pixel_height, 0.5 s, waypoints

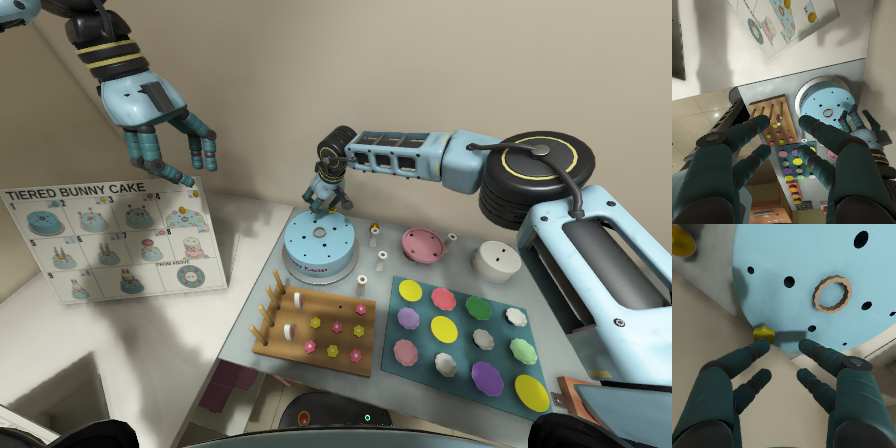R -39 446 471, -20 94 27, -80 0 -60, 29, tips 18 -22 131, 19 23 131, -19 22 131, -19 -22 131. L -236 218 308, 16 98 -8, 45 0 90, 29, tips 19 23 131, 19 -22 131, -19 -22 131, -19 23 131. Base. Camera 580, 0 75 66, 100 0 0

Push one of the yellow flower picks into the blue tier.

R322207114500500500499t500499499i500500500m500500500r500500500 L191169362500500500501t500500500i500500501m500500501r500500500 B500500500
